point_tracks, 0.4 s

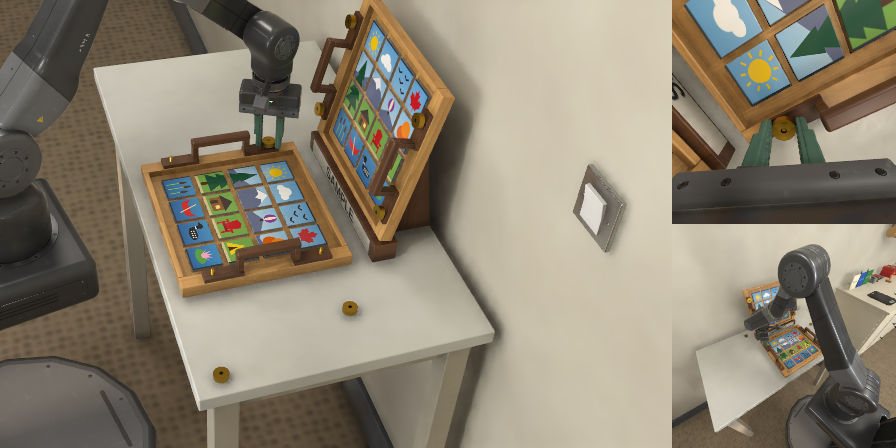R -129 -162 1877, -8 74 67, -99 -11 0, 26. Base. Camera 2019, 8 -74 -67
0: (269.9, 86.7, 1.797)
1: (279.7, 139.9, 1.877)
2: (255.9, 137.4, 1.877)
base: (0.000, 0.000, 0.000)

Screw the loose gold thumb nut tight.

0: (269.6, 86.8, 1.797)
1: (276.0, 140.1, 1.876)
2: (259.0, 137.3, 1.879)
